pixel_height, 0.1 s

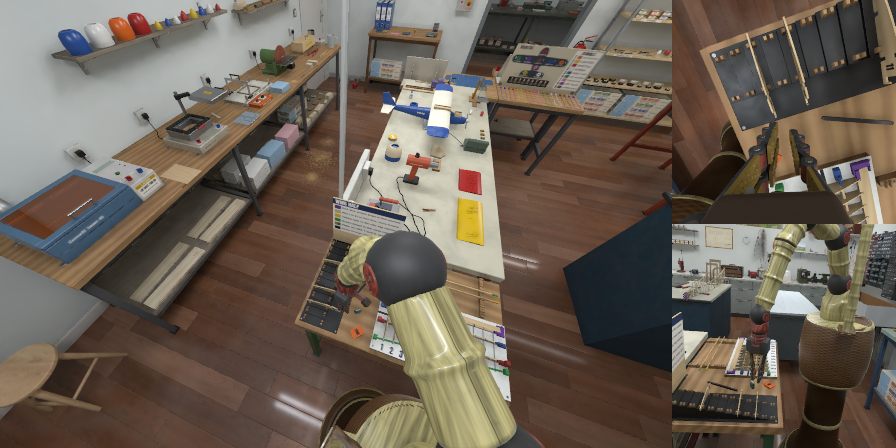R 43 945 328, 1 100 0, 57 -1 82, 17. Base. Camera 1040, 0 78 62, 100 0 0

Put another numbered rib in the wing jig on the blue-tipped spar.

R332301094500482501500 B500500500
